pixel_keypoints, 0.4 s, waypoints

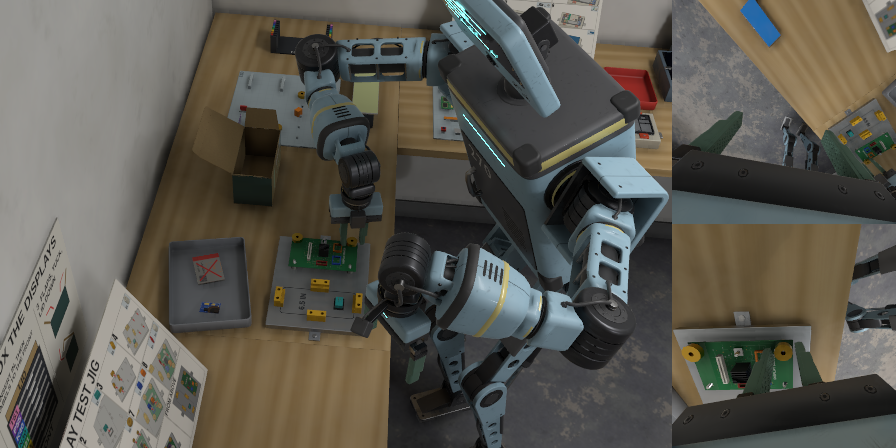R 38 33 1911, -5 70 71, 99 -6 13, 31. L 90 205 1387, -5 70 71, -53 -62 58, 110. Base. Camera 1430, 5 -70 -71

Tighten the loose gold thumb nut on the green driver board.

R519463500511519502520520498 L561616500532644500577728500 B500500500
